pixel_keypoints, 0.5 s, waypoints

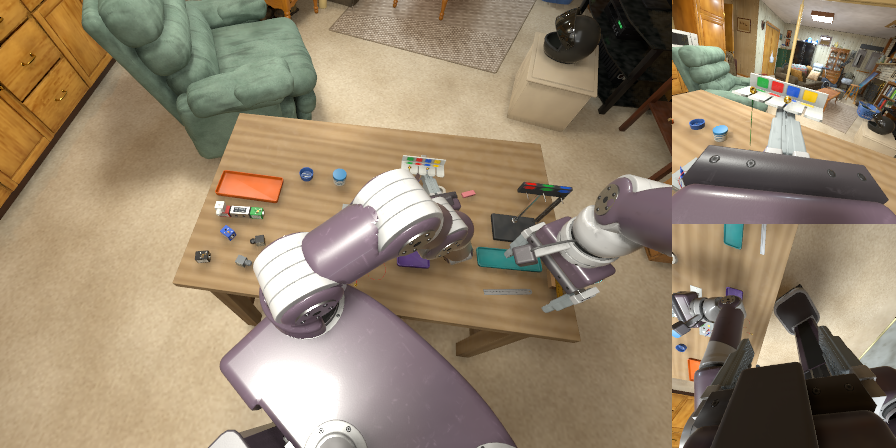R 337 91 558, 0 48 88, 37 82 -45, 94. L 251 -130 906, -20 -86 47, 98 -18 9, 0. Camera 993, 0 -48 -88

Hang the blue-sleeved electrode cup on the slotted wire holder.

R740534500 L604484500594428501583431499
